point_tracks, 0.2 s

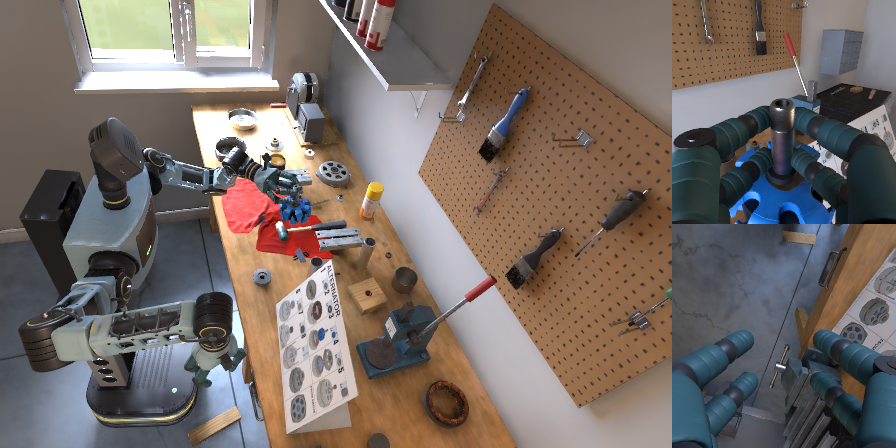R -260 312 902, -19 67 72, 75 -38 55, 42, tips 19 -29 131, 19 29 131, -19 29 131, -19 -29 131. L -124 -90 1259, 85 48 -21, -48 58 -66, 8, tips 18 11 130, 19 -13 131, -19 -14 131, -19 12 130. Base. Camera 1281, 19 -66 -72
0: (213.8, 341.2, 0.816)
1: (201.6, 375.1, 0.885)
2: (227.5, 359.0, 0.919)
3: (0.019, -0.029, 0.131)
4: (0.019, 0.029, 0.131)
5: (-0.019, 0.029, 0.131)
6: (-0.019, -0.029, 0.131)
10: (261.4, 175.3, 1.284)
11: (291.3, 195.8, 1.250)
12: (296.4, 190.8, 1.269)
13: (0.018, 0.011, 0.130)
14: (0.019, -0.013, 0.131)
15: (-0.019, -0.014, 0.131)
16: (-0.019, 0.012, 0.130)
base: (0.000, 0.000, 0.000)

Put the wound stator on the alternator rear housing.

0: (209.9, 342.8, 0.812)
1: (198.1, 376.7, 0.881)
2: (224.4, 360.2, 0.915)
10: (259.1, 174.6, 1.276)
11: (289.9, 194.2, 1.244)
12: (293.6, 190.6, 1.257)
13: (0.019, -0.011, 0.118)
14: (0.019, 0.022, 0.108)
15: (-0.019, 0.022, 0.108)
16: (-0.019, -0.021, 0.109)
base: (-0.019, -0.030, 0.046)
